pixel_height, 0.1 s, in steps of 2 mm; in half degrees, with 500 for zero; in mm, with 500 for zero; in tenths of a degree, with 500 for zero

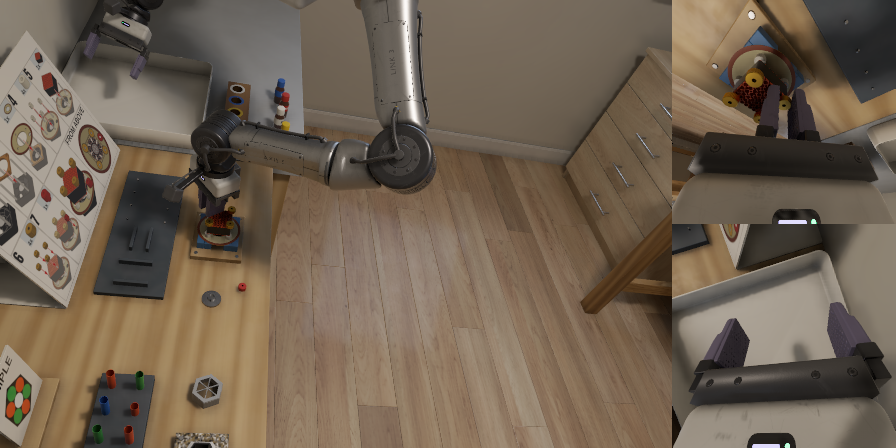R -345 729 1085, -24 68 -69, -97 -19 15, 94. L -65 778 743, 0 100 0, -66 0 75, 14. Base. Camera 1657, 17 71 68, 97 -23 0

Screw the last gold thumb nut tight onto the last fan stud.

R112062464 L211204439500559500515 B500500500
